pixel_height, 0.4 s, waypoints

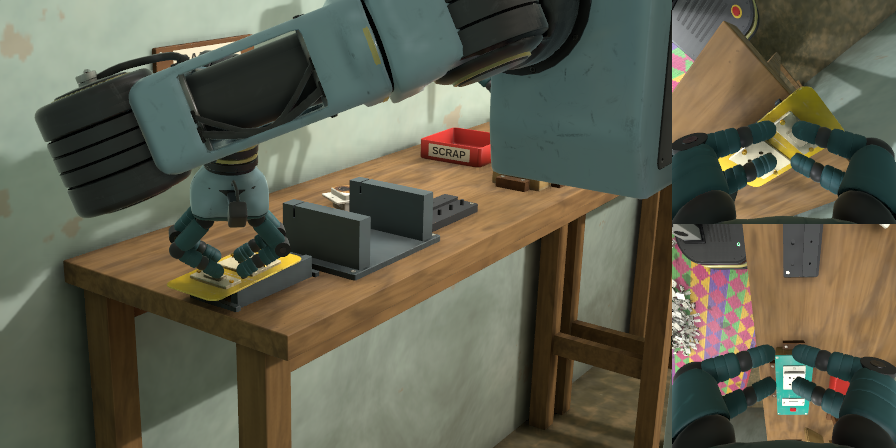R 264 291 1483, 0 100 0, -79 0 62, 14, tips 19 -15 109, 19 15 109, -19 15 109, -19 -15 110. L -118 402 1061, -5 99 13, -98 -3 -19, 13, tips 19 15 109, 19 -15 109, -19 -15 109, -19 14 109. Base. Camera 434, 0 31 95, 100 0 0

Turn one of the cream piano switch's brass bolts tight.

R513103143500500500499t500500500i500500500m500500500r500500500 L214280030503390489501t500500500i500500500m500500500r500500500 B499500500
